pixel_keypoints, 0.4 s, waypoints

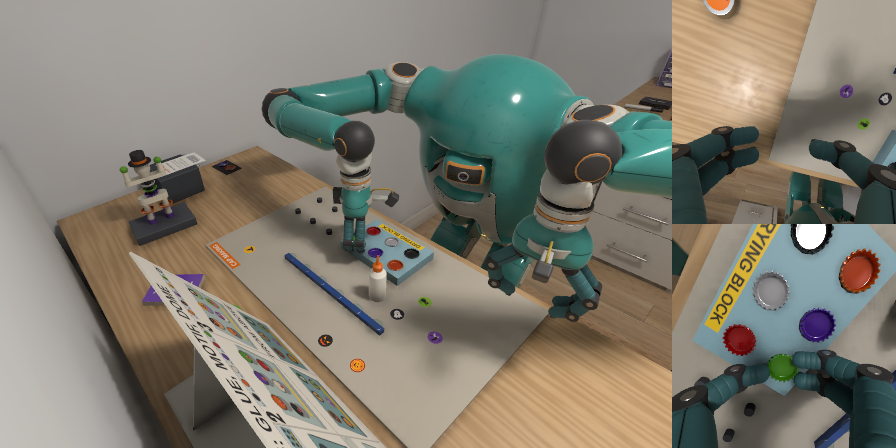R 47 39 843, 6 80 60, -17 60 -78, 22, tips 0 -22 129, 12 16 130, -12 17 130. L 282 112 567, 6 81 59, -81 -30 49, 48, tips 0 33 130, 12 -32 131, -12 -32 131. Base. Camera 557, -5 -81 -59

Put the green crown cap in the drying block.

R519455501522518497519534503t500502500i500498499m500498500 L711518504660597506713626511t500503504i500495506m500495506 B500500500
